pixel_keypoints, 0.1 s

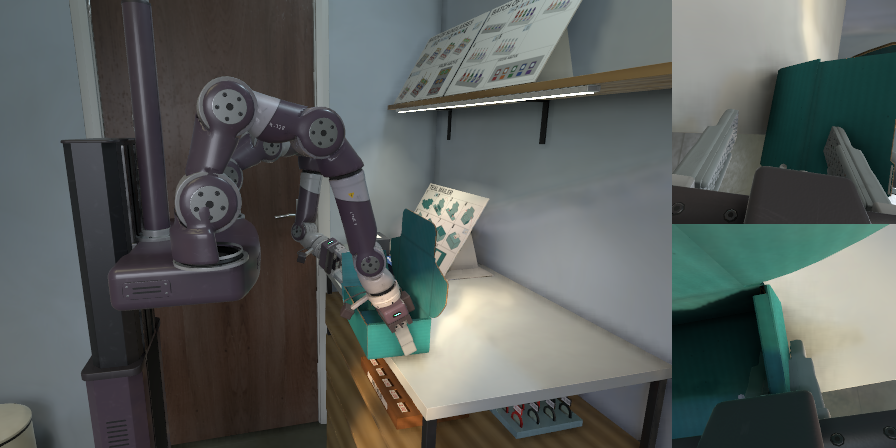R 155 265 936, 40 87 29, 20 22 -95, 13. L 50 148 1220, 66 56 -49, 12 -73 -67, 79. Base. Camera 1363, 0 -98 -22

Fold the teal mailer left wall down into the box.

R549617501568680496571688506 L498529478530550476524586485 B500500500
